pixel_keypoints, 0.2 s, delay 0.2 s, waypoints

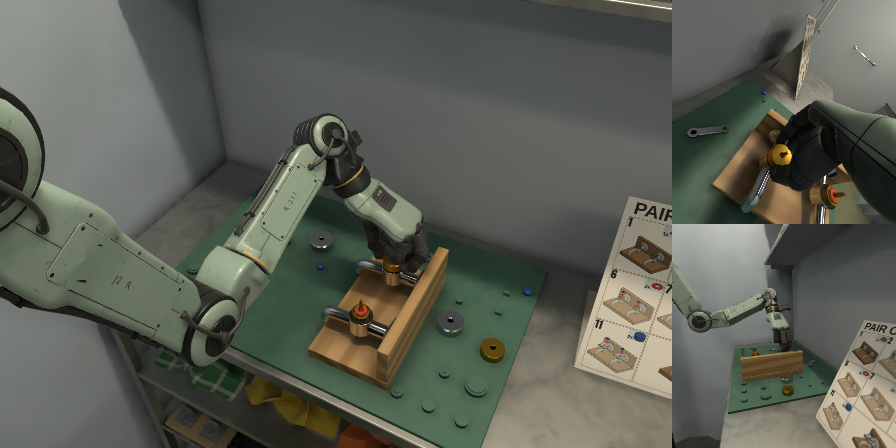R 104 57 1024, 4 74 67, 90 27 -35, 33, tips 20 30 148, 31 82 150, 7 82 149, -14 52 67. Base. Camera 841, -3 -75 -66

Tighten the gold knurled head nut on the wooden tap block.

R558469500543535504570555495t500499500i500501500m500501500r500499500 B500500500
